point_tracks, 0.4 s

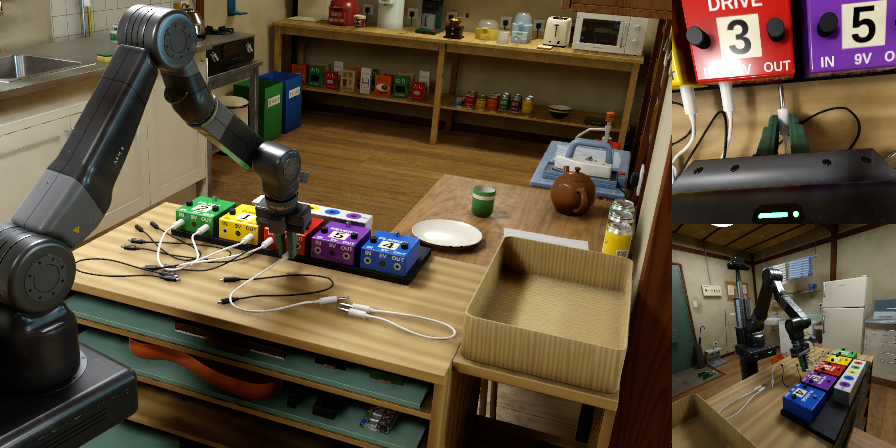R -106 59 1651, 5 81 58, 93 18 -32, 13. Base. Camera 720, 5 -93 -37
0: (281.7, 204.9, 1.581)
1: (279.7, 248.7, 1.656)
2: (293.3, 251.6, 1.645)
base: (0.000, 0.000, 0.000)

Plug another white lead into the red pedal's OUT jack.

0: (284.6, 202.7, 1.595)
1: (285.1, 246.8, 1.668)
2: (293.3, 248.6, 1.661)
